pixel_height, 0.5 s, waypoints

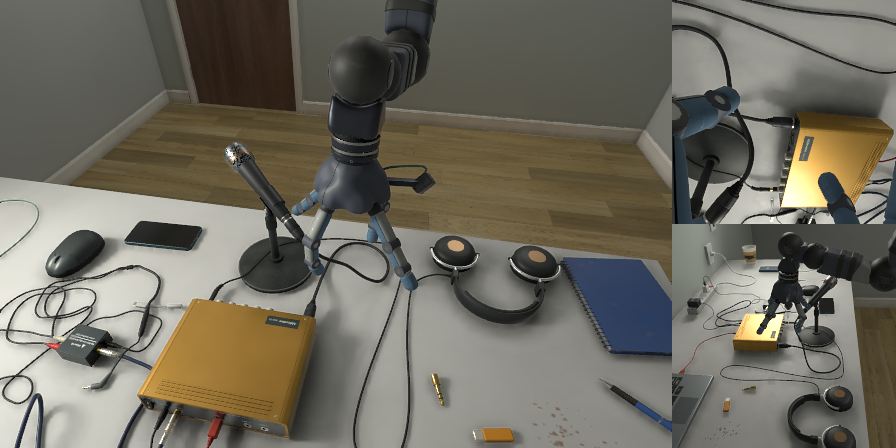R 16 408 416, -5 99 -11, -72 -11 -68, 95, tips 0 -55 147, 114 0 129, 0 55 147, -113 0 131. Base. Camera 570, 0 65 76, 100 0 0

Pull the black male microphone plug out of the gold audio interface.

R346248162500500500501t500500499i500500500m500500500r498500499 B475397670
